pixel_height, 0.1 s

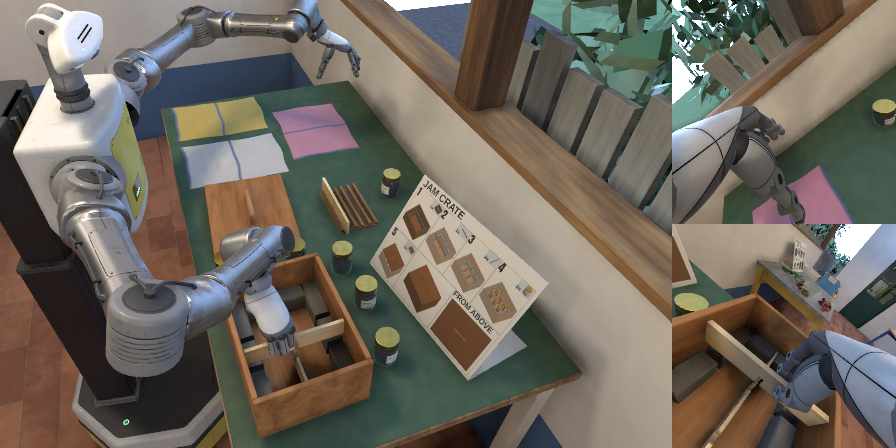R -95 917 606, 2 100 3, 50 1 -87, 3, tips 17 39 134, 25 59 135, 6 57 135, -11 54 131. L 23 743 1513, 0 100 0, -96 0 -28, 104, tips 9 10 133, 25 -112 135, 6 -113 135, -11 -113 131. Base. Camera 1046, 2 68 73, 100 -2 0

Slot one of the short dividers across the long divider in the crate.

R282343123500500500497t499525490i498488495m499492496r500497499 L337073302 B500500500
